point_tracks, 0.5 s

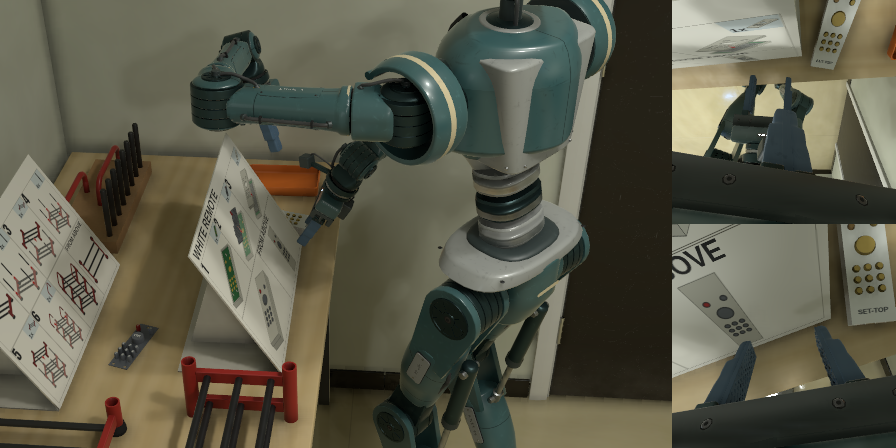R -58 12 2086, -49 65 58, 21 -56 80, 60. L -122 -158 2031, 28 85 44, 40 -52 75, 0. Base. Camera 1272, 0 -82 -57
0: (335.4, 189.9, 2.016)
1: (302.2, 240.0, 2.054)
2: (311.2, 218.0, 2.118)
10: (254.8, 89.7, 1.979)
11: (276.1, 141.9, 2.039)
12: (271.7, 146.5, 2.024)
base: (0.000, 0.000, 0.000)

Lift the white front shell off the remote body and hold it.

0: (335.7, 190.0, 2.016)
1: (302.4, 240.0, 2.054)
2: (311.5, 218.1, 2.118)
10: (255.0, 89.8, 1.978)
11: (276.3, 141.8, 2.038)
12: (271.8, 146.6, 2.023)
base: (0.046, -0.040, -0.108)
